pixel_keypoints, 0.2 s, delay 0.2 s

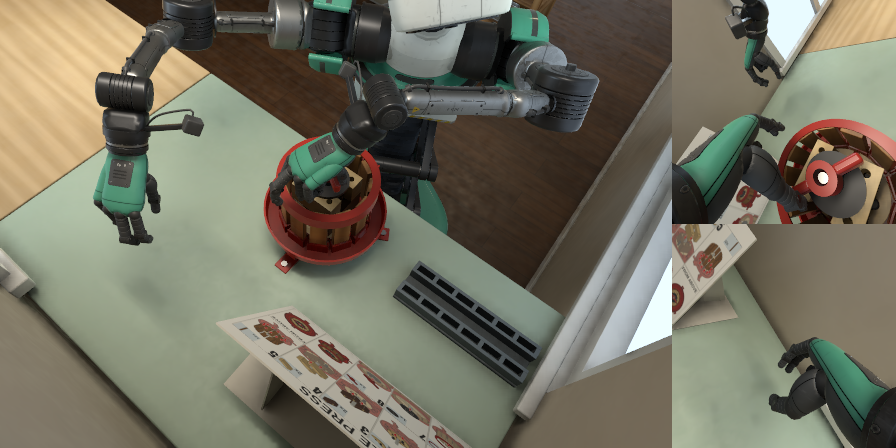R -319 -4 789, -6 49 87, -16 86 -49, 42, tips 15 18 124, 23 75 126, 6 75 125, -10 40 66, -22 39 59. L -46 -63 812, -6 50 87, 95 -25 21, 96, tips 14 13 122, 24 -104 125, 6 -105 126, -10 -40 66, -21 -39 60. Base. Camera 895, 6 -49 -87

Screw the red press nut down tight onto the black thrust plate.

R289438501320472502306522499t500500500i500500500m500499500r500500501l500500500 L495323426523390435460412436t498497501i500500500m500500500r500500500l500500500 B500500500
